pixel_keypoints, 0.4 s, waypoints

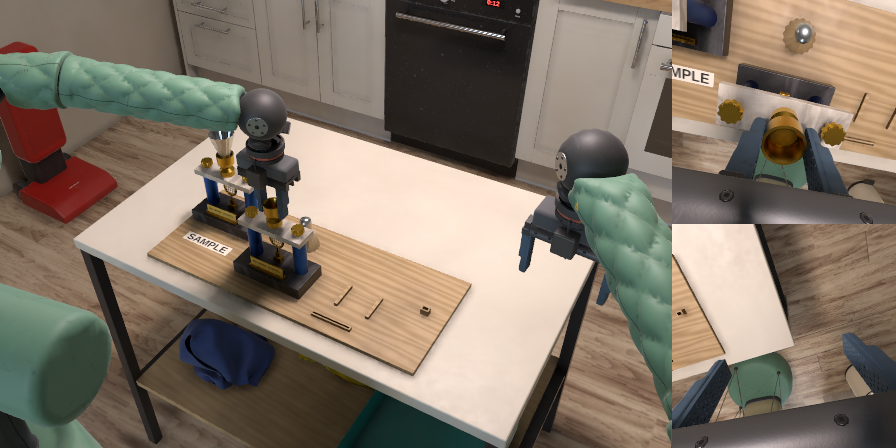R 336 81 1037, 3 77 64, 80 36 -48, 110. L -121 -31 1344, 4 76 65, 85 32 -42, 37. Camera 1013, -3 -77 -64

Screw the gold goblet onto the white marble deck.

R740486500 L430398500438487495436464504
